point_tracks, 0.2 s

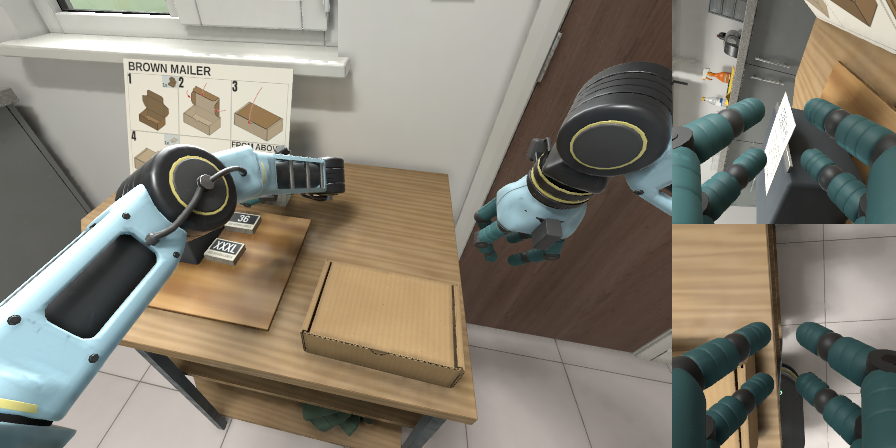R 241 31 428, 7 52 85, 97 17 -18, 14, tips 19 -15 131, 19 15 131, -19 15 131, -19 -15 131. L -232 -85 618, -98 3 20, 18 53 83, 23, tips 19 20 131, 19 -19 131, -19 -19 132, -19 19 131. Base. Head 11 43. Camera 459, 0 -73 -68
0: (547.3, 194.5, 0.326)
1: (489.7, 242.2, 0.431)
2: (515.1, 246.6, 0.425)
3: (0.019, -0.015, 0.131)
4: (0.019, 0.015, 0.131)
5: (-0.019, 0.015, 0.131)
6: (-0.019, -0.015, 0.131)
10: (277.8, 178.7, 0.594)
11: (228.4, 188.5, 0.636)
12: (218.3, 175.3, 0.601)
13: (0.019, 0.020, 0.131)
14: (0.019, -0.019, 0.131)
15: (-0.019, -0.019, 0.132)
16: (-0.019, 0.019, 0.131)
base: (0.000, 0.000, 0.000)
head: (0.201, 0.749)

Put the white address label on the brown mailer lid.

0: (546.9, 194.3, 0.326)
1: (489.5, 242.2, 0.431)
2: (514.9, 246.5, 0.425)
3: (0.019, -0.015, 0.132)
5: (-0.019, 0.016, 0.131)
10: (263.3, 178.0, 0.613)
11: (215.1, 188.8, 0.651)
12: (204.7, 176.1, 0.615)
16: (-0.019, 0.020, 0.132)
